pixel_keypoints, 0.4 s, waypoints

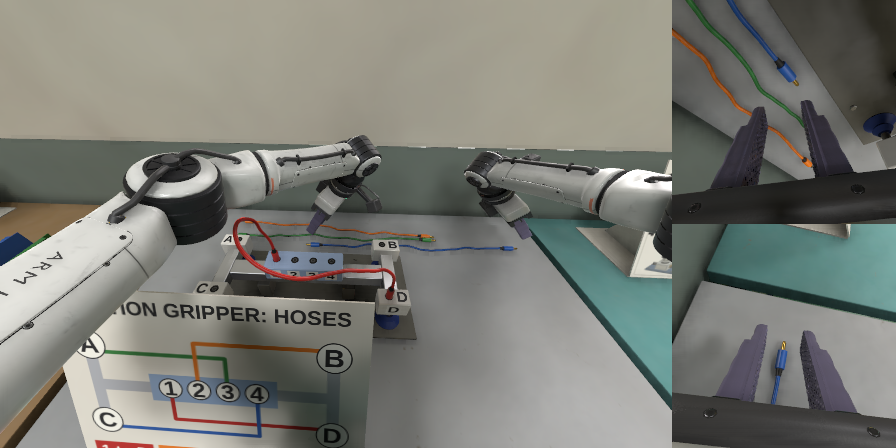R 504 12 615, 71 50 50, 4 68 -73, 36. L -56 1 628, -40 50 76, -47 60 -65, 37. Base. Head 2 43. Camera 515, 0 -73 -68

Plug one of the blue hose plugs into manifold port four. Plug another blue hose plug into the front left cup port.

R653501580662521569674542574 L495496576475534574486517567
